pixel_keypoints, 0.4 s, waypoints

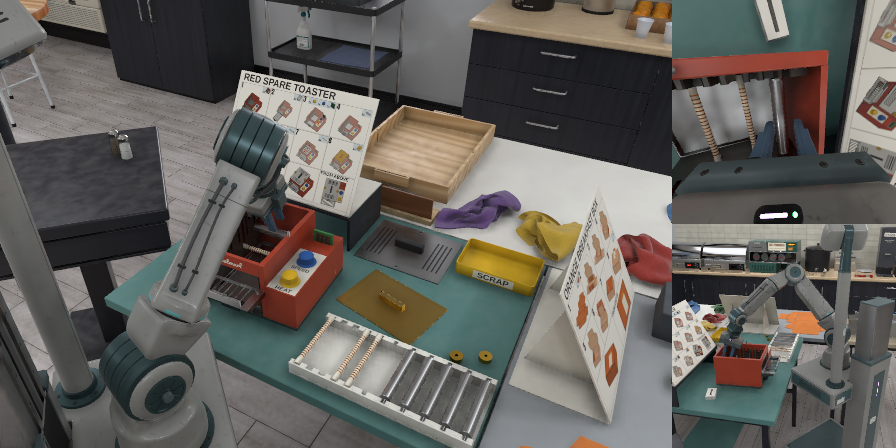R -148 -7 1363, 14 62 77, 42 -75 52, 28. Base. Camera 913, 0 -82 -58

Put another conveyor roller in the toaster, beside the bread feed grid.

R427406463435470464446450464 B500500500
